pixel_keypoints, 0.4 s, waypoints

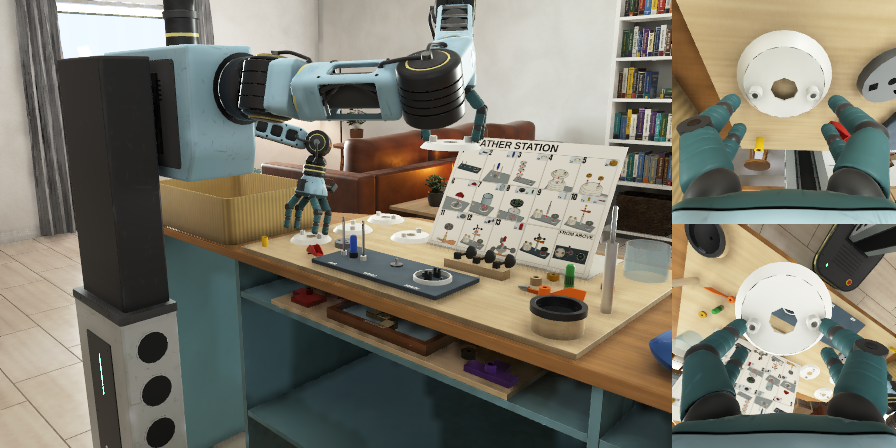R 217 -171 1135, 2 97 23, -96 -5 26, 72, tips 19 -45 132, 19 43 131, -19 52 131, -19 -51 131. L -80 6 1599, -15 99 6, 72 15 -68, 91, tips 19 54 131, 19 -53 131, -19 -53 131, -19 53 131. Base. Camera 1292, -2 -97 -23

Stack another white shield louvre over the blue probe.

R615265500634364502593363498t500510500i500483499 L476441501485514500454503503t500500500i500500500m500500500r500501500 B500500500
